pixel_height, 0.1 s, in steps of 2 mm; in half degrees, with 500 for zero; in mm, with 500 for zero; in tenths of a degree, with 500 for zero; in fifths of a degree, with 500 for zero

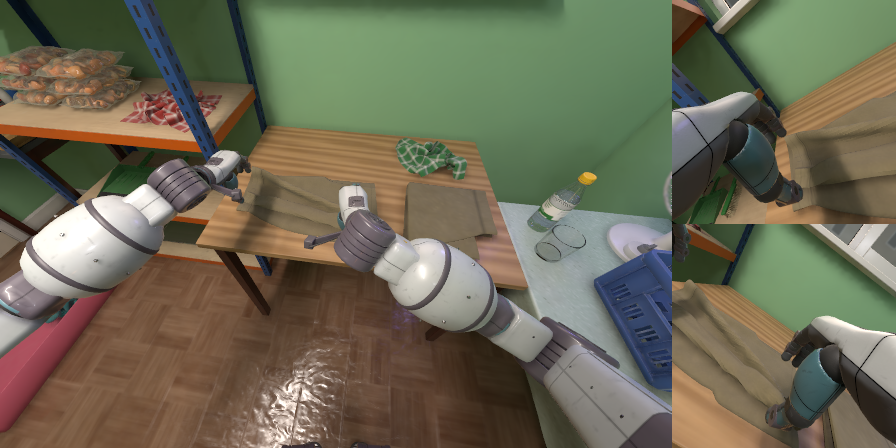R 35 506 424, 2 93 36, 4 -36 93, 80, tips 21 8 153, 30 108 154, 5 108 155. L -285 494 549, 1 93 37, -3 37 -93, 80, tips 21 -8 153, 30 -108 155, 6 -108 155. Base. Head 0 52. Camera 1387, 0 78 62, 100 0 0

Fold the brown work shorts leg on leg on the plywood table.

R343210437486500501501t500500500i500500500m500500500 L243180441485500500501t500500500i500500500m500500500 B500500500
